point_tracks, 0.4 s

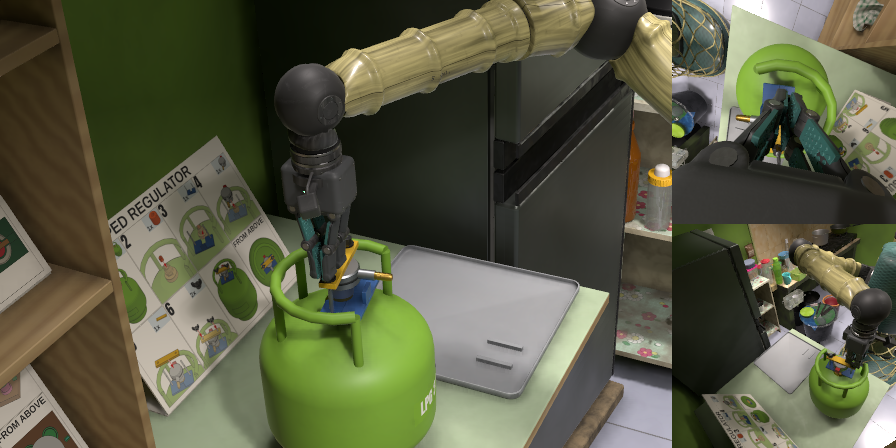R -11 46 1465, 9 84 53, -90 -17 41, 4. Camera 1167, -7 -85 -53
0: (318.0, 178.8, 1.402)
1: (334.9, 259.8, 1.460)
2: (318.4, 256.5, 1.470)

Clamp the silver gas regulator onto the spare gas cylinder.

0: (317.2, 178.9, 1.402)
1: (332.5, 259.9, 1.461)
2: (319.2, 256.8, 1.470)
